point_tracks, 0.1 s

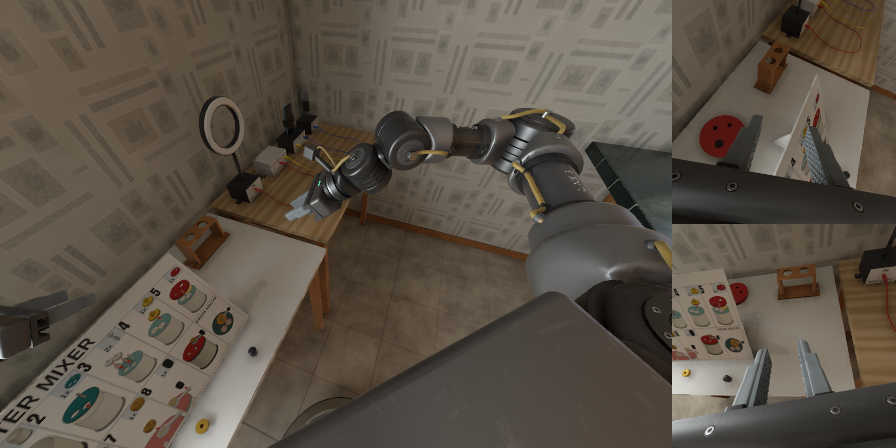R -99 -34 570, -75 33 57, 19 -73 66, 30. L -475 136 433, 8 -13 99, 100 7 -7, 46. Base. Camera 741, 0 -67 -74
0: (330.8, 187.7, 0.502)
1: (289.9, 215.9, 0.554)
2: (296.2, 201.5, 0.586)
10: (-35.3, 338.9, 0.315)
11: (88.1, 300.3, 0.431)
12: (54.3, 296.9, 0.436)
base: (0.000, 0.000, 0.000)

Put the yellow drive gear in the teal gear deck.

0: (330.3, 188.1, 0.501)
1: (289.3, 216.3, 0.553)
2: (295.7, 201.8, 0.586)
10: (-35.6, 339.3, 0.315)
11: (87.9, 300.6, 0.431)
12: (54.0, 297.1, 0.436)
base: (0.025, 0.002, 0.127)
